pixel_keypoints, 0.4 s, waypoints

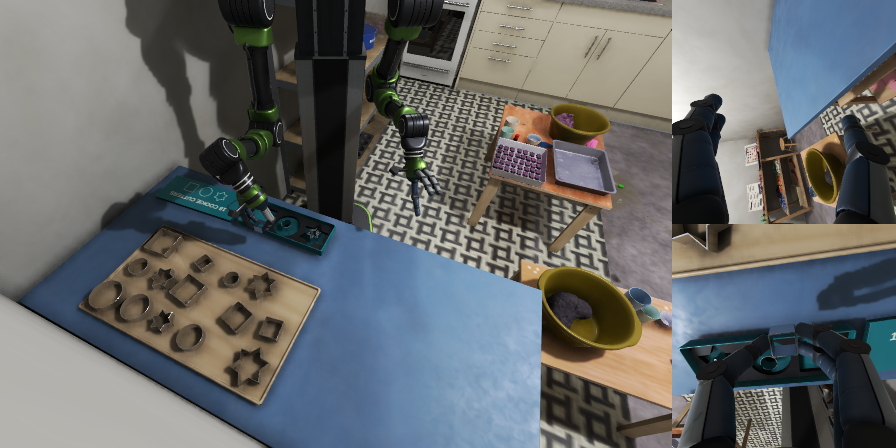R -230 0 931, -1 64 76, -91 -33 26, 26, tips 0 -22 145, 12 21 147, -12 21 147. L 267 -66 931, 16 92 -35, -7 36 93, 126, tips 0 75 145, 12 -74 147, -12 -74 147. Base. Camera 1612, 1 -64 -77

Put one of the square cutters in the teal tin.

R414430582425473578418469572t500506499i500494498m500495499 L577415500 B500500500
